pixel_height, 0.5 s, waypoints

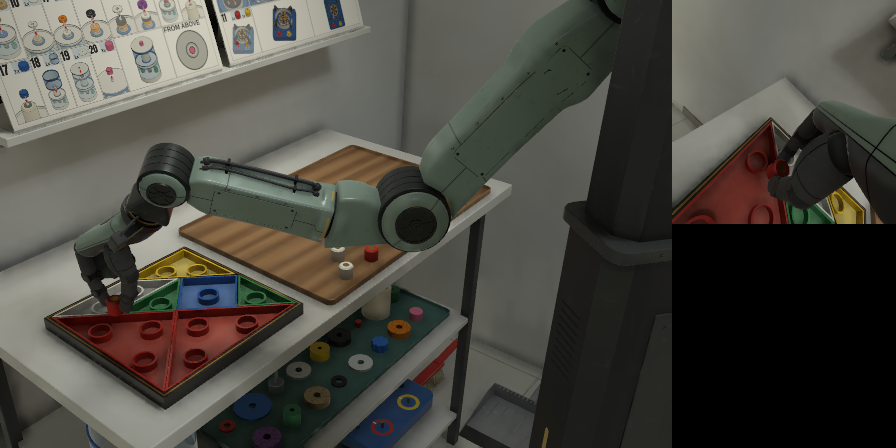R -341 648 938, 1 100 0, -88 1 47, 11, tips 19 34 149, 21 74 150, 8 54 76, -13 52 67. Base. Camera 718, 0 48 88, 100 -1 0

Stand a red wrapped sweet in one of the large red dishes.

R096312053500500502489t501511497i502489497m500499501r500500500 B500500500
